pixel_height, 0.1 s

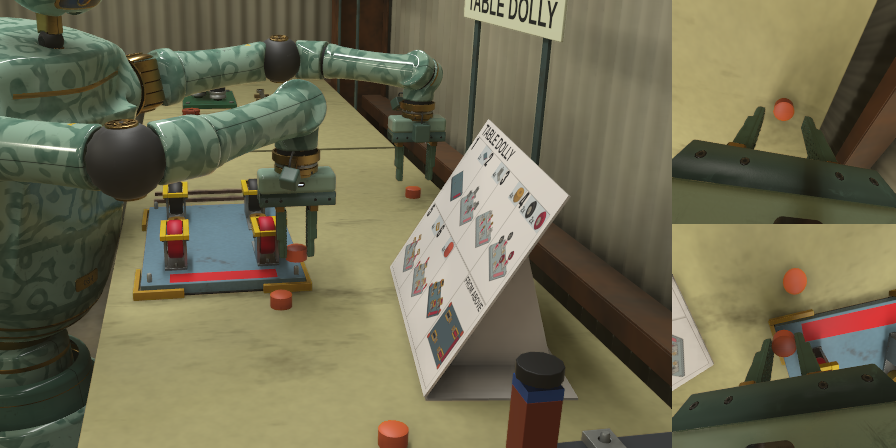R -52 433 1130, 0 100 0, -99 0 -17, 30. L 170 446 1606, 0 100 0, 98 0 18, 52. Base. Camera 495, 1 33 94, 100 -2 0

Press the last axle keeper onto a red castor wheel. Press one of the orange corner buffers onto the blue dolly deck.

R296252055501499501470 L413177041 B500500500
